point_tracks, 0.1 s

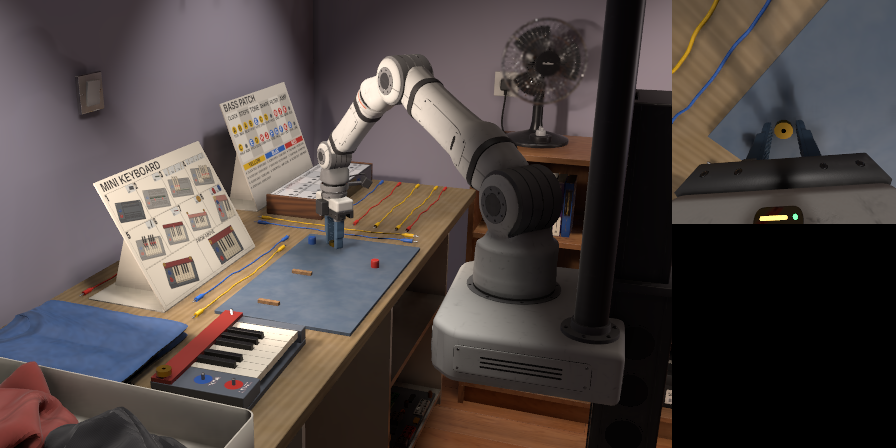R -4 43 2064, 0 95 32, 49 28 -82, 33. Base. Camera 718, 0 -95 -32
0: (333.4, 194.4, 2.026)
1: (328.1, 237.0, 2.086)
2: (338.5, 243.3, 2.042)
base: (0.000, 0.000, 0.000)

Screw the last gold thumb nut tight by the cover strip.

0: (333.4, 194.5, 2.025)
1: (331.1, 238.9, 2.073)
2: (335.3, 241.4, 2.055)
